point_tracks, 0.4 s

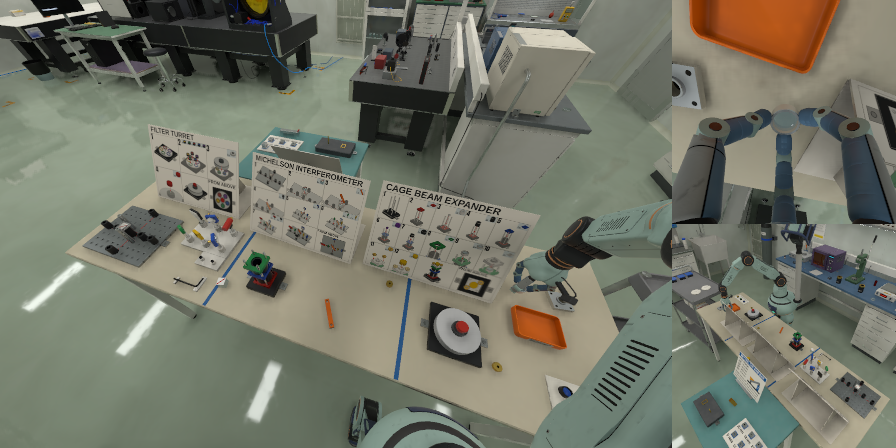R 571 187 691, 1 63 78, -86 -39 33, 26, tips 0 -23 147, 22 13 146, -12 7 145. Base. Camera 699, 0 -63 -78
0: (548.3, 265.0, 0.598)
1: (528.4, 287.2, 0.684)
2: (511.5, 280.1, 0.699)
3: (0.000, -0.023, 0.147)
4: (0.022, 0.013, 0.146)
5: (-0.012, 0.007, 0.145)
base: (0.000, 0.000, 0.000)

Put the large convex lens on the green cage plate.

0: (581.5, 242.2, 0.512)
1: (550.2, 269.5, 0.601)
2: (536.9, 264.4, 0.610)
3: (0.000, -0.016, 0.143)
4: (0.012, 0.006, 0.142)
5: (-0.003, 0.003, 0.141)
